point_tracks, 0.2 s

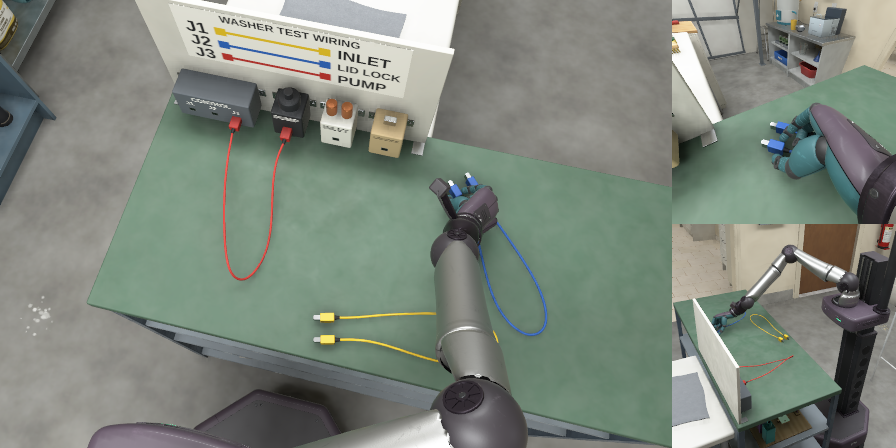R 244 -58 1054, -21 -22 95, 90 -43 10, 11, tips 14 28 124, 15 65 126, 6 43 74, -10 40 66, -21 39 59. Base. Camera 987, 0 -35 -94
0: (486.3, 205.1, 0.940)
1: (450.6, 197.3, 1.053)
2: (464.2, 190.8, 1.056)
3: (0.014, 0.028, 0.124)
4: (0.015, 0.065, 0.126)
5: (0.006, 0.043, 0.074)
6: (-0.010, 0.040, 0.066)
7: (-0.021, 0.039, 0.059)
base: (0.000, 0.000, 0.000)

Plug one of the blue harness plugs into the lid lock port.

0: (483.9, 204.2, 0.946)
1: (449.0, 196.8, 1.059)
2: (462.5, 190.2, 1.062)
